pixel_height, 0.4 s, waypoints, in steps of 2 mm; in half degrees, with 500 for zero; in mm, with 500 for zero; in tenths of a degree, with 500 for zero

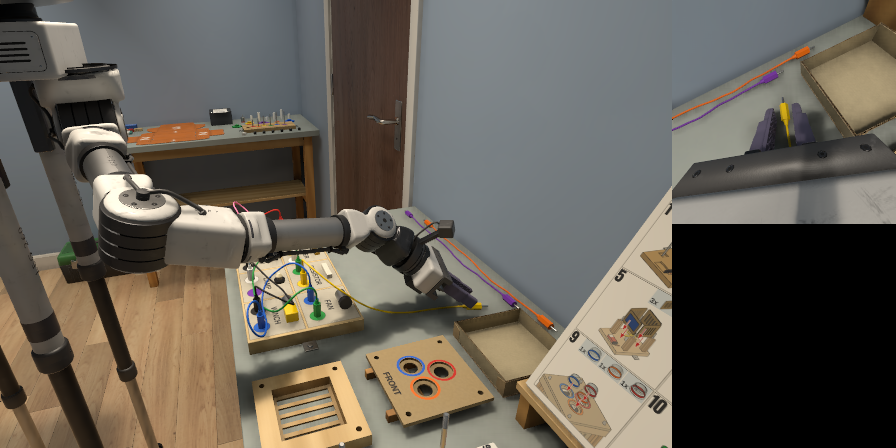R 228 454 643, 78 62 -1, -1 -1 -100, 23. Base. Camera 1285, -1 43 90, 100 3 0

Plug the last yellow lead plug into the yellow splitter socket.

R468297412500500500500 B500500500
